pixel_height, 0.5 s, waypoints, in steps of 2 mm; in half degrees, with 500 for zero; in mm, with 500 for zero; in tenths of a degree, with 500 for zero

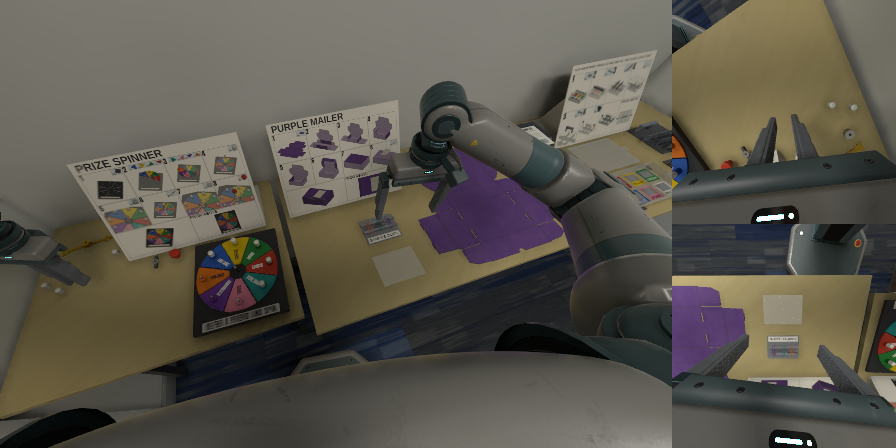R 172 497 372, 0 100 0, -99 0 -17, 128. L -671 628 244, 1 100 -8, -100 1 4, 27. Base. Camera 1516, 0 83 55, 100 0 0

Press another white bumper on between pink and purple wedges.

R405209510 L045285424498500502500 B500500500
